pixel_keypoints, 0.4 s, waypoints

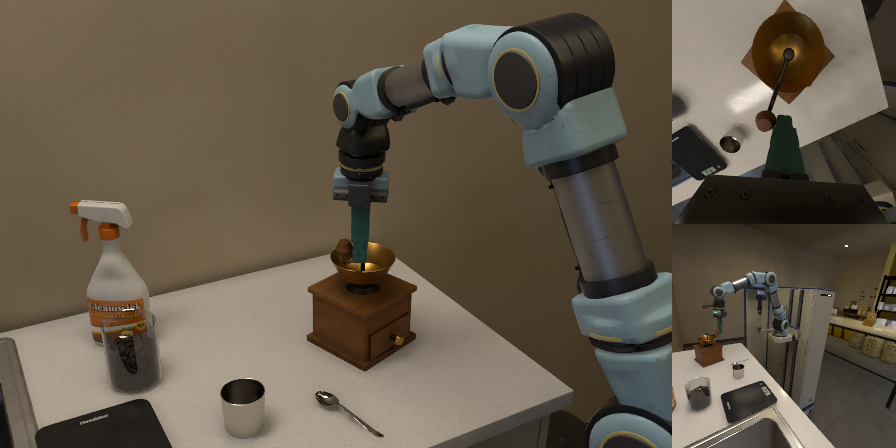R 37 48 1180, -1 91 42, 99 6 -11, 0. Camera 752, 0 -91 -42

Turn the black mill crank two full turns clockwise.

R506435507497540507513541506
